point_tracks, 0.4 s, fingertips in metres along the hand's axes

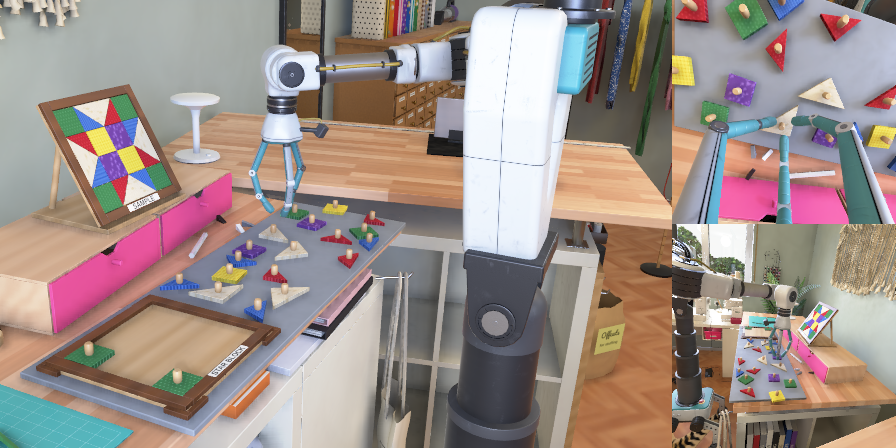R -115 -33 1465, -4 94 35, -62 25 -74, 27, tips 0 -19 200, 17 10 200, -17 10 200. Base. Camera 572, 4 -93 -36
0: (280.4, 151.1, 1.423)
1: (287.4, 204.6, 1.482)
2: (272.2, 209.9, 1.448)
3 thumb: (0.000, -0.019, 0.200)
4 index: (0.017, 0.010, 0.200)
5 middle: (-0.017, 0.010, 0.200)
base: (0.000, 0.000, 0.000)

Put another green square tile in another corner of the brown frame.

0: (294.3, 138.5, 1.530)
1: (300.6, 188.9, 1.589)
2: (286.1, 193.2, 1.556)
5 middle: (-0.017, 0.009, 0.199)
